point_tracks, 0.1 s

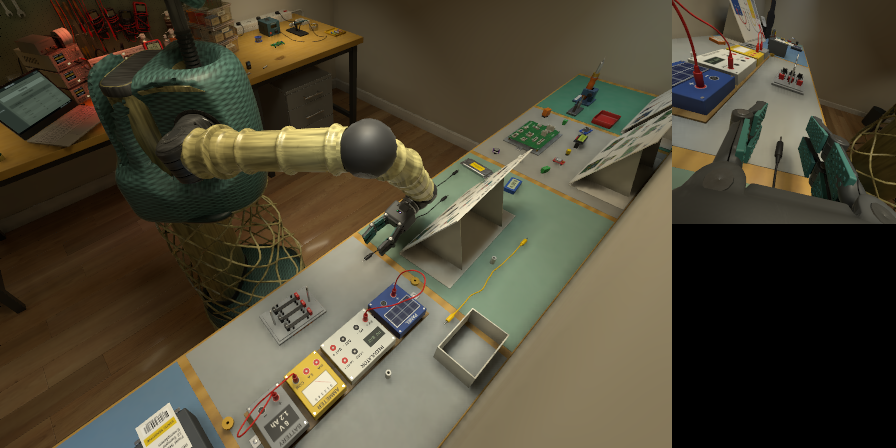R 123 58 1072, -69 70 -16, -66 -53 53, 53. Base. Camera 893, -3 -68 -73
0: (399.8, 214.6, 1.092)
1: (383.0, 248.1, 1.053)
2: (366.1, 235.0, 1.091)
base: (0.000, 0.000, 0.000)

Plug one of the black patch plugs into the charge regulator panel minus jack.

0: (397.2, 218.6, 1.105)
1: (378.2, 249.9, 1.072)
2: (366.2, 240.6, 1.100)
